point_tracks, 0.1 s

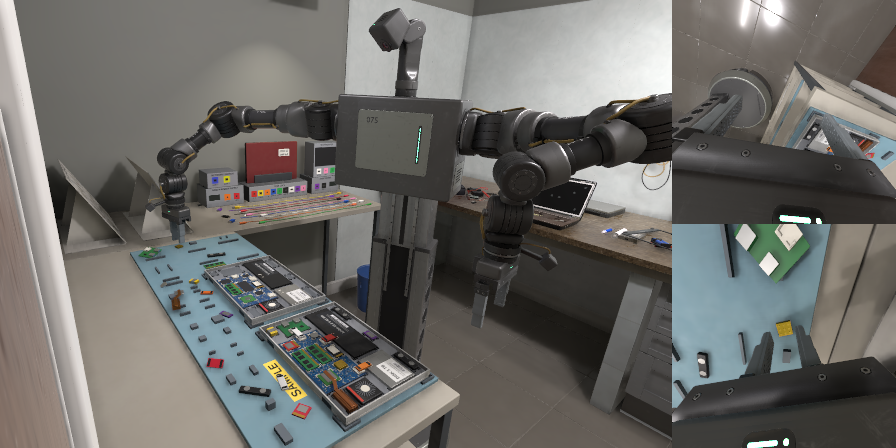R -576 52 1411, -4 95 32, -81 -22 55, 32. L 320 179 806, -5 95 32, -67 20 -71, 110. Base. Camera 570, 5 -95 -32
0: (174.4, 205.7, 1.372)
1: (181.5, 239.0, 1.396)
2: (173.2, 235.6, 1.425)
10: (498.8, 256.0, 0.768)
11: (475.2, 320.8, 0.760)
12: (499.7, 298.4, 0.853)
base: (0.000, 0.000, 0.000)

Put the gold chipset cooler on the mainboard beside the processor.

0: (174.8, 210.4, 1.378)
1: (181.8, 243.5, 1.402)
2: (173.6, 240.0, 1.430)
10: (498.8, 256.2, 0.768)
11: (475.2, 321.0, 0.760)
12: (499.8, 298.6, 0.852)
